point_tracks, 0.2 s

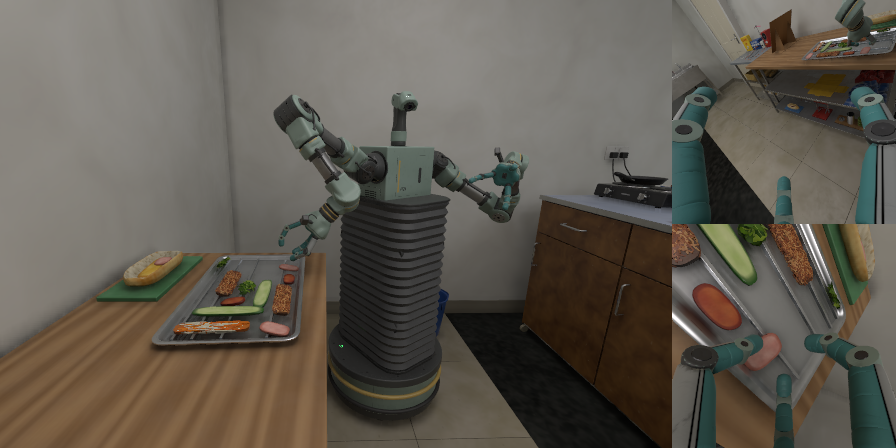R -138 79 986, -71 69 16, -37 -55 75, 51, tips 0 -33 146, 29 16 147, -29 17 146. L 544 -131 1090, -63 43 -64, -77 -27 57, 142, tips 0 82 147, 71 -41 147, -71 -41 147. Base. Camera 389, 1 -97 -24
0: (317.6, 222.1, 0.967)
1: (293.1, 256.2, 0.959)
2: (287.0, 242.1, 1.012)
3: (0.000, -0.033, 0.146)
4: (0.029, 0.016, 0.147)
5: (-0.029, 0.017, 0.146)
10: (505.8, 172.5, 1.168)
11: (471.3, 179.6, 1.137)
12: (522.0, 189.4, 1.044)
13: (0.000, 0.082, 0.147)
14: (0.071, -0.041, 0.147)
15: (-0.071, -0.041, 0.147)
base: (0.000, 0.000, 0.000)

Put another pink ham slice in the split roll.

0: (313.3, 230.0, 0.978)
1: (289.0, 263.4, 0.971)
2: (283.2, 250.3, 1.019)
3: (0.000, -0.032, 0.146)
4: (0.026, 0.015, 0.147)
5: (-0.027, 0.016, 0.146)
10: (505.8, 172.5, 1.168)
11: (471.3, 179.6, 1.137)
12: (522.0, 189.5, 1.044)
